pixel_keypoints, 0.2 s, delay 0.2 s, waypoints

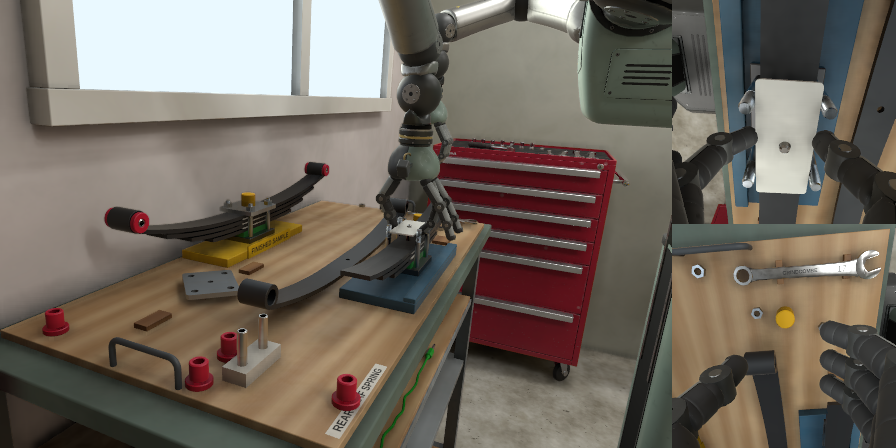R 234 -176 1283, -4 96 27, 91 14 -39, 54, tips 0 -37 145, 23 35 147, 0 35 146, -23 35 146. L 136 -1 911, -3 96 28, -91 -15 40, 40, tips 0 31 145, 23 -83 143, 0 -27 146, -23 -86 142. Base. Camera 343, 5 -96 -26

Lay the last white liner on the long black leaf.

R592330500573397502604402499t500500500i500501500m500501500r500501500 L575413504559506501582512507t500495499i500500500m500507498r500499499 B500500500
